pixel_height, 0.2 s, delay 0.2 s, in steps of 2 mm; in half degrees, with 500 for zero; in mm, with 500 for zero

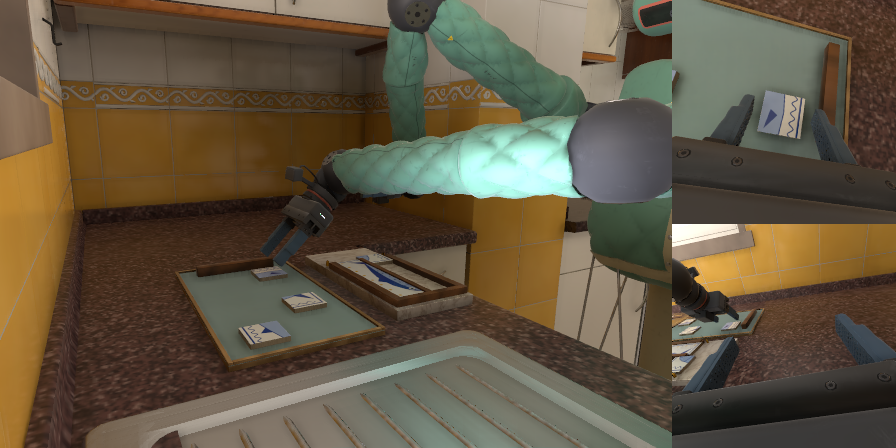R 42 149 1186, -85 1 -52, -52 -7 85, 110. L -117 228 836, -63 71 -32, -46 0 89, 66. Camera 1189, 0 20 98, 100 0 0

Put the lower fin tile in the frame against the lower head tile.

R351188520500500500500 L267258475500500500500
